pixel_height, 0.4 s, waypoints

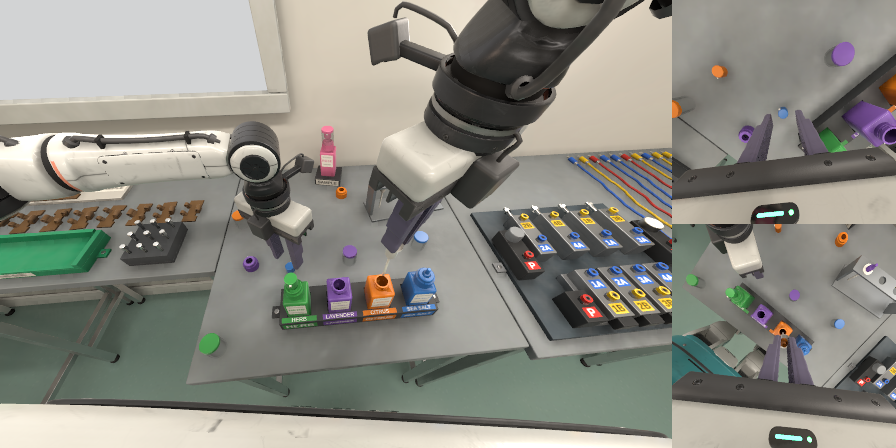R 83 248 184, -8 99 11, 81 0 59, 13. L -105 429 265, 0 100 0, 87 0 -49, 42. Base. Camera 485, 0 77 64, 100 0 0

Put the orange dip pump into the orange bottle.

R391253196500500500495 L289265017500500500500 B500500500
